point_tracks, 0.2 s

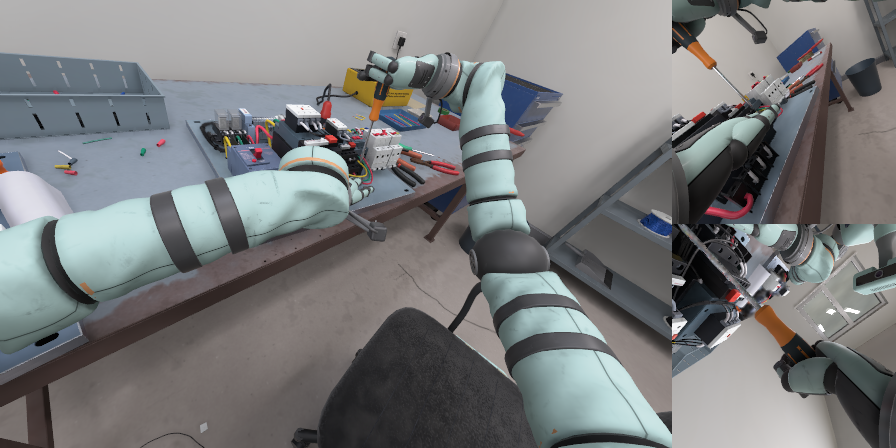R 41 -266 397, -82 -52 25, -51 45 -73, 0, tips 30 63 80, 17 34 54, 7 32 52. L 17 -12 458, 2 56 83, -27 80 -54, 24, tips 47 -87 63, 22 -121 81, 4 -127 89. Base. Head -28 15. Camera 314, 24 -72 -66
0: (428.2, 86.4, 0.367)
1: (362.9, 58.4, 0.404)
2: (357.6, 57.9, 0.390)
3: (0.030, 0.063, 0.080)
4: (0.017, 0.034, 0.054)
5: (0.007, 0.032, 0.052)
10: (345.2, 168.7, 0.359)
11: (341.2, 226.2, 0.446)
12: (347.1, 207.7, 0.470)
13: (0.047, -0.087, 0.063)
14: (0.022, -0.121, 0.081)
15: (0.004, -0.127, 0.089)
base: (0.000, 0.000, 0.000)
head: (-0.490, 0.262)

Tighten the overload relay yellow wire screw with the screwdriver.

0: (415.3, 91.4, 0.373)
1: (352.4, 62.3, 0.409)
2: (346.8, 61.5, 0.394)
3: (0.028, 0.069, 0.073)
4: (0.016, 0.038, 0.047)
5: (0.008, 0.038, 0.047)
10: (345.2, 168.6, 0.359)
11: (341.2, 226.2, 0.446)
12: (347.2, 207.5, 0.470)
14: (0.022, -0.120, 0.081)
15: (0.004, -0.129, 0.085)
head: (-0.489, 0.264)
